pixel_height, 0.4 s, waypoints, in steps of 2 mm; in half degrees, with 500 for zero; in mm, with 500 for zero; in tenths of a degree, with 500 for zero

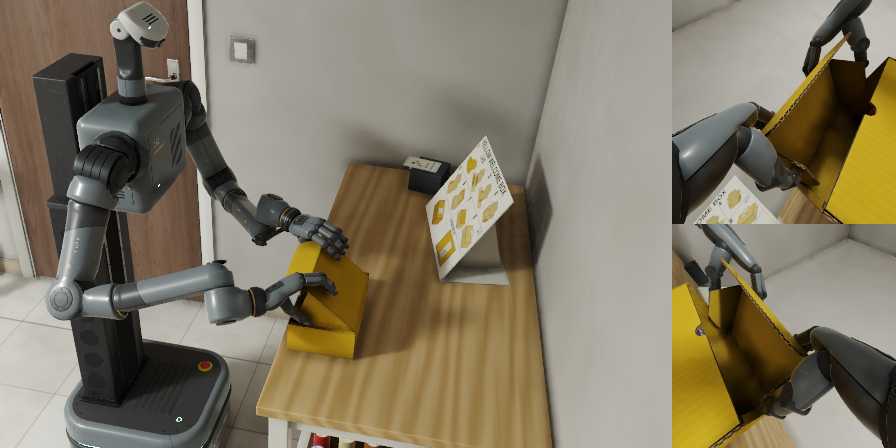R 13 961 1199, 79 61 9, 49 -72 49, 69, tips 18 4 124, 27 89 125, 6 90 125, -16 89 121. L 46 959 1388, 73 60 -33, -32 73 61, 53, tips 16 -13 123, 27 -83 125, 6 -81 125, -15 -78 121. Base. Camera 1870, 3 53 85, 100 -6 0

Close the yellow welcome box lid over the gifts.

R317303454500500500483t500513500i499491501m500495500r501494500 L331254457500500500499t501500500i500502500m500500500r500502500 B500500500
